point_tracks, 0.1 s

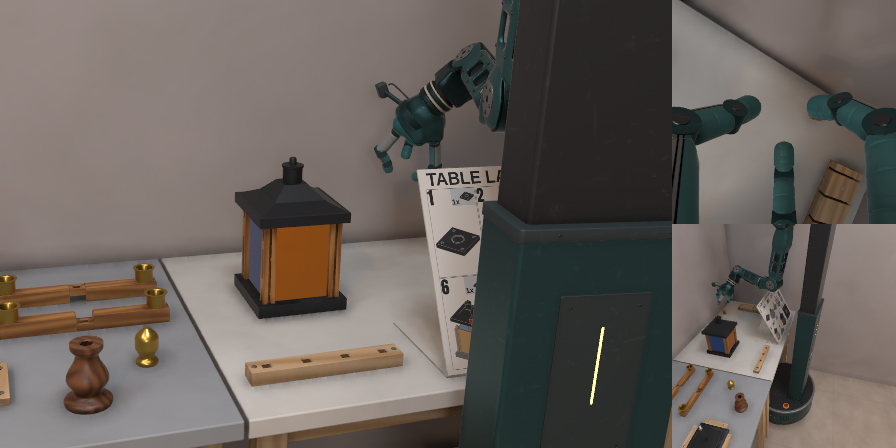R 126 -110 1643, -19 62 76, 93 -14 34, 44, tips 0 -30 152, 26 15 152, -26 15 152. Base. Camera 1350, 5 -95 -31
0: (420.4, 117.2, 1.552)
1: (387.6, 165.3, 1.632)
2: (418.7, 161.2, 1.654)
3: (0.000, -0.030, 0.152)
4: (0.026, 0.015, 0.152)
5: (-0.026, 0.015, 0.152)
base: (0.000, 0.000, 0.000)

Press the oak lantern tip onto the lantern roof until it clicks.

0: (430.8, 125.6, 1.595)
1: (404.4, 174.2, 1.678)
2: (435.0, 168.1, 1.695)
3: (0.000, -0.029, 0.152)
5: (-0.027, 0.015, 0.152)
